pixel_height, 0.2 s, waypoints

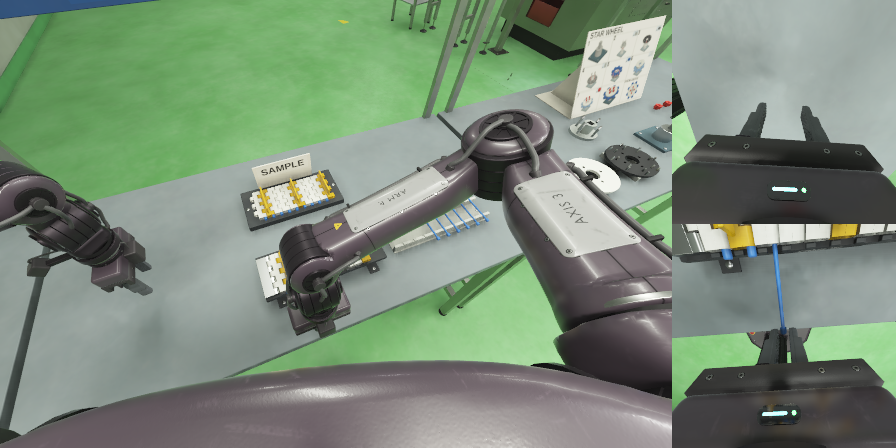R -30 609 151, 0 100 0, 93 0 38, 14. L -422 553 232, 0 100 0, -40 0 92, 50. Base. Camera 665, 0 83 56, 100 0 0

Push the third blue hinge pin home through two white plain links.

R323329056500500500500 L143277112500500500500 B500500500
